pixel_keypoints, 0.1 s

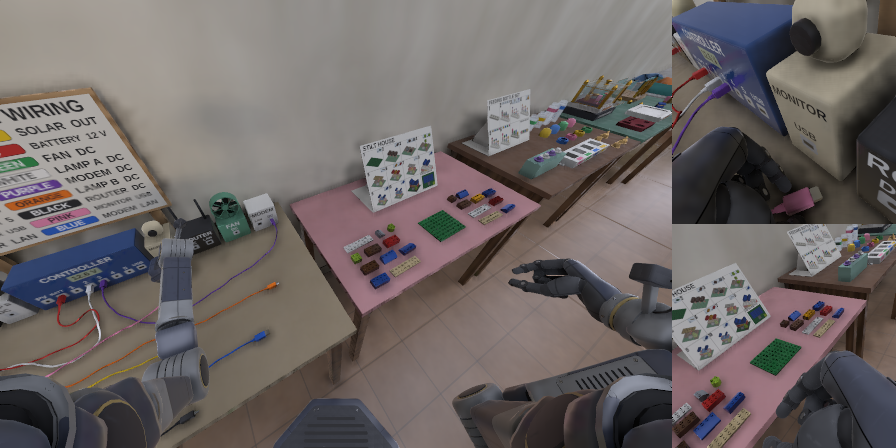R 381 110 468, -56 16 81, 62 -56 55, 9, tips 15 30 124, 15 64 126, 6 44 75, -10 40 66, -22 39 59. L -538 154 768, -4 41 91, 99 -9 9, 13, tips 15 -27 124, 15 -66 125, 6 -44 74, -10 -40 66, -21 -39 60. Base. Head 0 46. Camera 673, 0 -70 -72

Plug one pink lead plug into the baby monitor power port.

R768580500679582504681571496t500500500i500500500m500500500r500500500l500500499 L319551501347565500340566502t500495500i500504500m500500500l500500500 B500500500
